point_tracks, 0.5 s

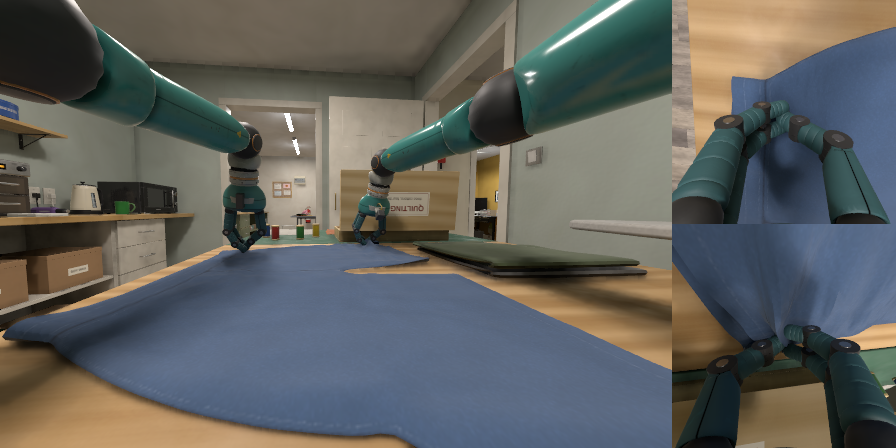R 91 50 684, -16 89 43, -98 -10 -15, 0, tips 0 -7 143, 12 7 144, -12 6 144. L -215 50 535, -11 94 33, 99 7 13, 0, tips 0 1 142, 12 -3 145, -12 -2 145. Base. Camera 110, 0 -100 -6
0: (374.0, 202.9, 0.633)
1: (368.0, 239.6, 0.686)
2: (361.7, 239.0, 0.683)
3: (0.000, -0.007, 0.143)
4: (0.012, 0.007, 0.144)
5: (-0.012, 0.006, 0.144)
10: (243.9, 194.7, 0.496)
11: (249.4, 244.1, 0.537)
12: (240.7, 243.7, 0.534)
13: (0.000, 0.001, 0.142)
14: (0.012, -0.003, 0.145)
15: (-0.012, -0.002, 0.145)
base: (0.000, 0.000, 0.000)

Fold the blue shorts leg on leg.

0: (373.7, 203.6, 0.634)
1: (367.8, 240.3, 0.686)
2: (361.5, 239.7, 0.683)
3: (0.000, 0.014, 0.130)
4: (0.012, -0.010, 0.136)
5: (-0.012, -0.008, 0.136)
10: (242.0, 194.2, 0.496)
11: (252.6, 243.6, 0.539)
12: (235.6, 242.9, 0.534)
13: (0.000, 0.021, 0.145)
14: (0.012, -0.020, 0.147)
15: (-0.012, -0.020, 0.147)
